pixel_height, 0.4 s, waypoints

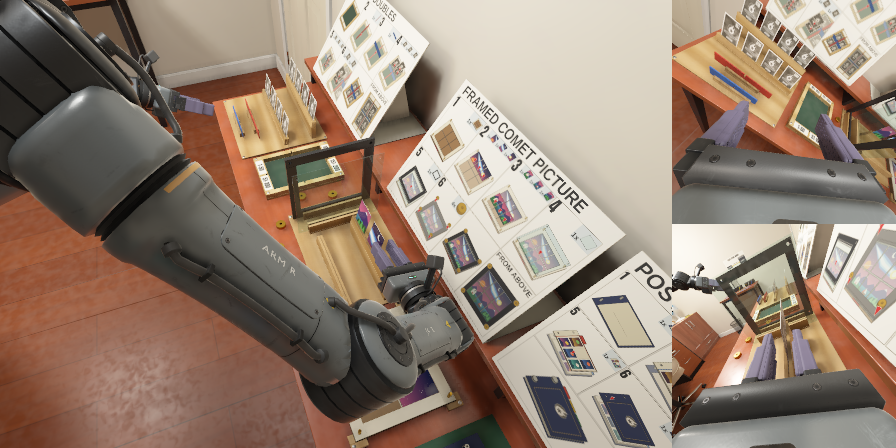R 98 708 496, -37 14 92, 91 22 34, 26. L -355 635 900, 76 53 37, 60 -34 -73, 94. Base. Camera 807, 0 78 62, 100 1 0

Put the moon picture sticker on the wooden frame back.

R381247096500500500500 L200106172 B500500500
